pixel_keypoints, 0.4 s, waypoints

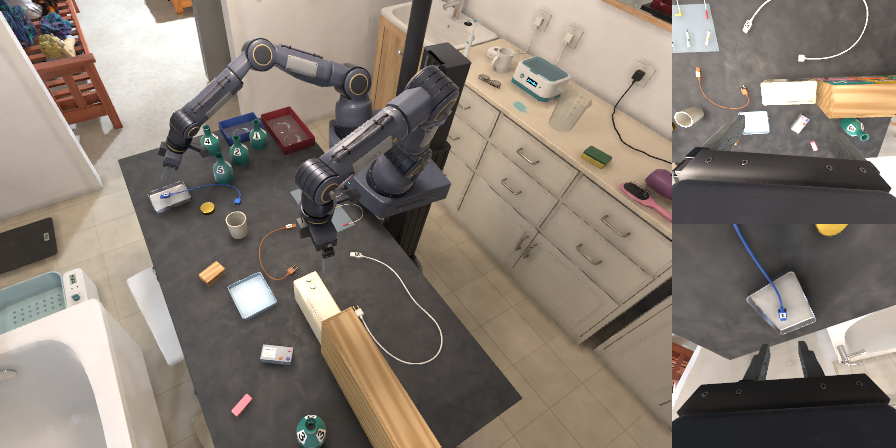R -580 -178 1349, -53 58 62, 12 78 -62, 40. L -43 58 930, -4 62 78, 39 73 -56, 110. Base. Camera 1093, 4 -62 -78

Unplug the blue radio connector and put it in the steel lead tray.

done
